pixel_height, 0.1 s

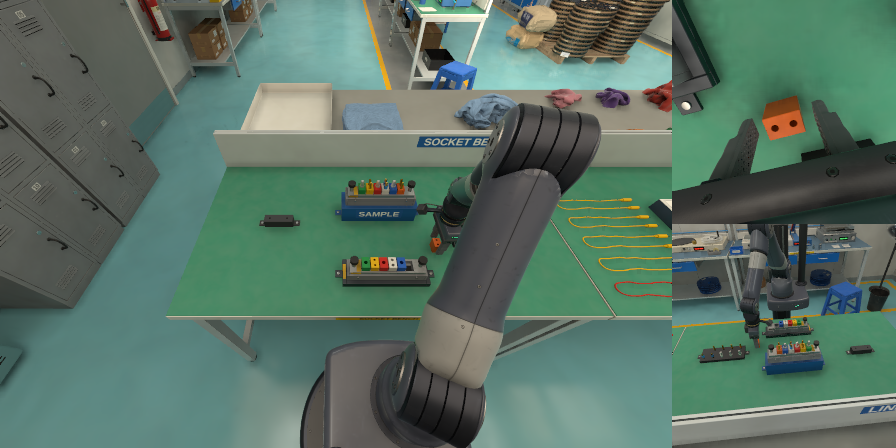R 326 680 461, 0 100 0, -2 0 100, 56. Base. Head 0 52. Camera 713, 0 78 62, 100 0 0

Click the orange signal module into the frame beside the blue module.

R436242033500500500461 B500500500
